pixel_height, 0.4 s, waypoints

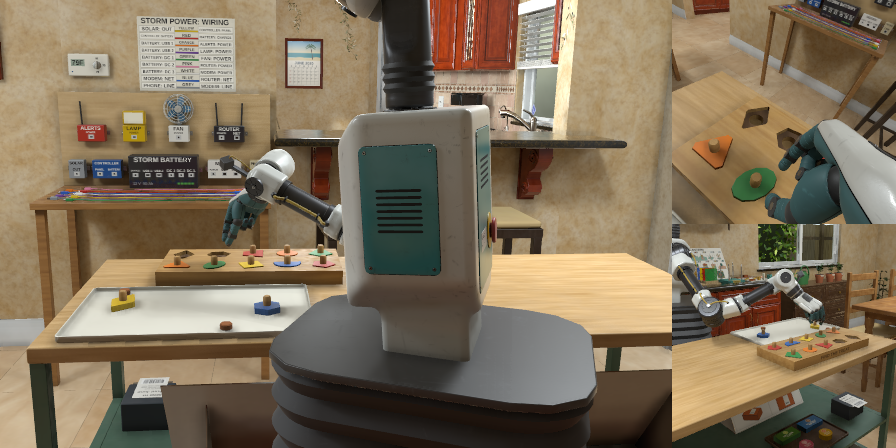R -250 358 1498, -35 93 -13, -35 0 94, 16, tips 15 25 124, 16 69 125, 6 43 74, -10 40 66, -21 39 59. Base. Camera 461, 0 21 98, 100 -2 0

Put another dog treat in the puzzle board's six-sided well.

R226237103500500500499t500499500i500500500m500500500r500500500l500500500 B555527493
